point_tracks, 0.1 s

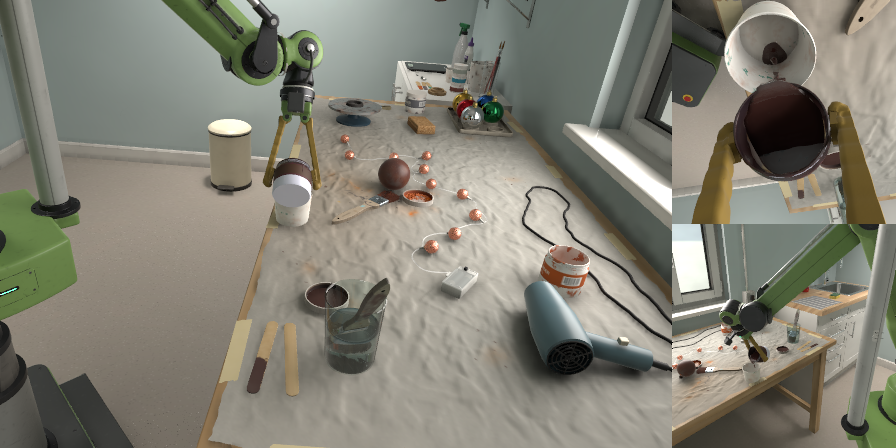R -88 -84 1032, -6 100 5, 100 6 5, 82. Camera 530, 7 -88 -48
0: (294.8, 121.2, 1.026)
1: (266.0, 179.6, 1.029)
2: (316.6, 182.8, 1.034)

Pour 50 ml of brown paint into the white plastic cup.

0: (294.5, 121.3, 1.032)
1: (267.2, 179.5, 1.030)
2: (314.9, 182.4, 1.035)
